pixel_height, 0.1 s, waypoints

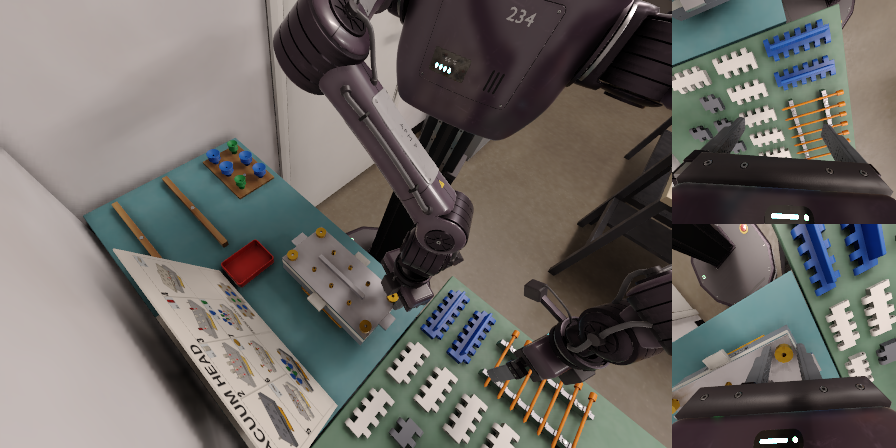R 187 632 241, 0 100 0, 38 0 -92, 35. L 385 558 99, 0 100 0, 92 0 39, 110. Base. Camera 740, 8 83 55, 100 -9 0

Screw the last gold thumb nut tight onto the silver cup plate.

R392295107500501500482 L520360182500501500500 B500500500
